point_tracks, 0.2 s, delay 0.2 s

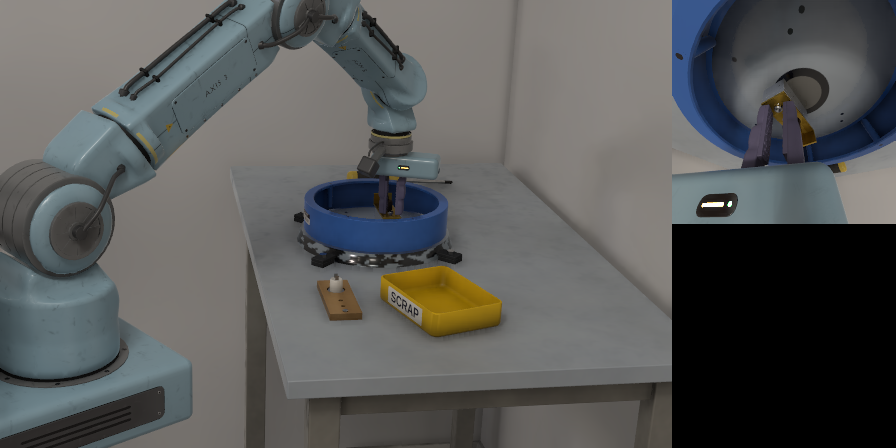R 81 -30 1773, -4 95 32, -98 -10 17, 13. Camera 609, 3 -95 -32
0: (390.5, 130.4, 1.735)
1: (396.6, 205.2, 1.770)
2: (375.9, 203.2, 1.776)

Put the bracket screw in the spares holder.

0: (392.6, 129.4, 1.739)
1: (393.1, 206.2, 1.763)
2: (383.1, 200.2, 1.791)
